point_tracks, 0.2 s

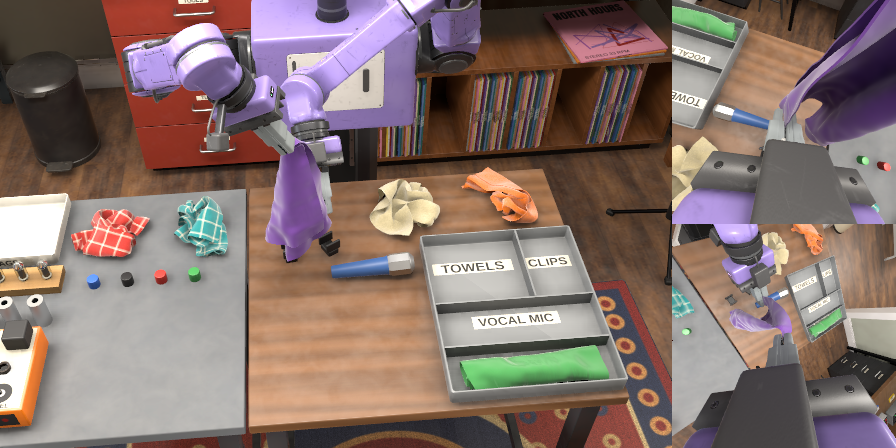R -80 -125 1218, 49 48 72, 87 -22 -45, 2. L -23 -29 1414, 16 99 3, -98 16 -12, 6. Base. Camera 1177, -2 -69 -72
0: (238.2, 95.5, 1.132)
1: (277.5, 143.8, 1.223)
2: (289.4, 140.1, 1.214)
10: (311.4, 140.7, 1.411)
11: (315.2, 207.9, 1.413)
12: (329.4, 205.6, 1.416)
base: (0.000, 0.000, 0.000)

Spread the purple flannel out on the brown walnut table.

0: (234.6, 95.8, 1.134)
1: (274.9, 145.6, 1.223)
2: (286.9, 142.7, 1.211)
10: (326.7, 134.1, 1.398)
11: (327.0, 202.0, 1.401)
12: (340.9, 200.5, 1.402)
